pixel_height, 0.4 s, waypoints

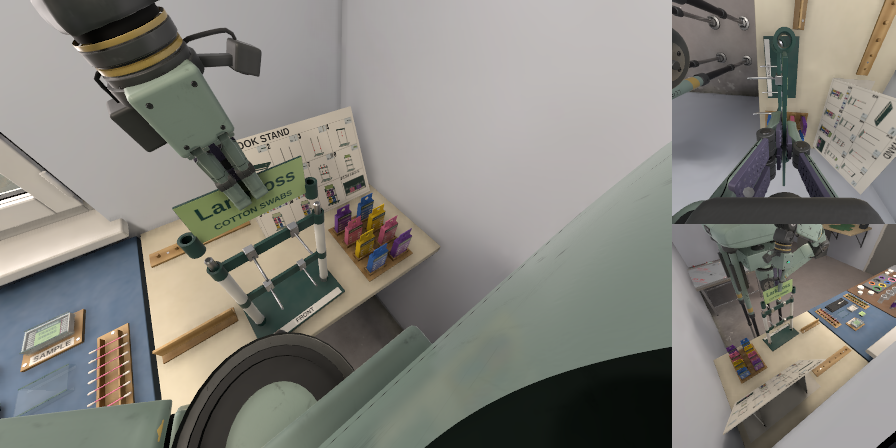R -120 201 224, 16 98 13, -61 -1 80, 3. Base. Camera 591, 0 77 63, 100 0 0

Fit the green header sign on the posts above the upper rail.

R251193386500500499497 B500500500
